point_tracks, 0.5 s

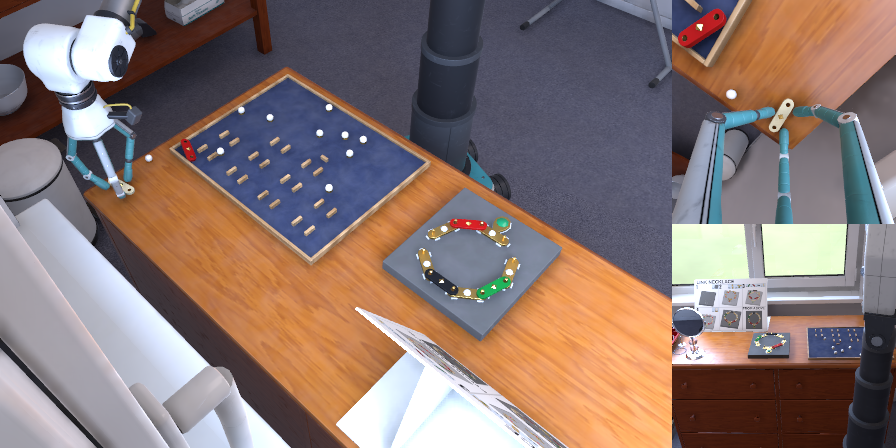R -409 -74 1138, 3 63 77, -55 66 -52, 33, tips 0 -23 199, 20 11 199, -20 12 199. Base. Camera 837, -3 -63 -78
0: (95.4, 136.1, 1.045)
1: (126.8, 175.0, 1.152)
2: (106.0, 192.6, 1.124)
3: (0.000, -0.023, 0.199)
4: (0.020, 0.011, 0.199)
5: (-0.020, 0.012, 0.199)
base: (0.000, 0.000, 0.000)

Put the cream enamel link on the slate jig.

0: (95.3, 136.1, 1.045)
1: (124.3, 177.2, 1.148)
2: (108.6, 190.4, 1.128)
3: (0.000, -0.020, 0.199)
4: (0.013, 0.008, 0.199)
5: (-0.013, 0.008, 0.199)
